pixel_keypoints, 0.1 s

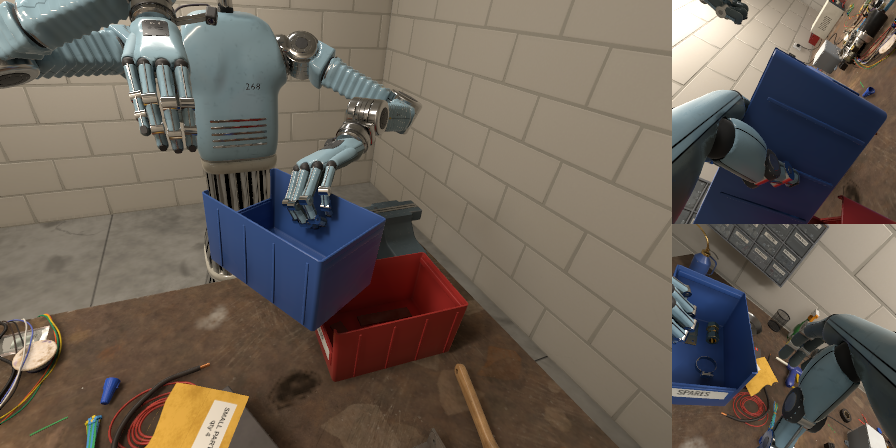R -233 -149 540, -6 84 54, 37 52 -77, 108, tips 16 23 126, 25 155 127, 7 155 127, -11 156 122, -28 156 103. L -40 -7 610, 7 99 13, 64 -15 75, 0, tips 16 -79 126, 23 -92 126, 6 -92 127, -11 -94 122, -29 -96 106. Camera 543, 6 -84 -54

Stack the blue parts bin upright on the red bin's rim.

R331221500345335500348374500 L473386496486490501480493498t502482492i499507497m500507497r500502499l500502500
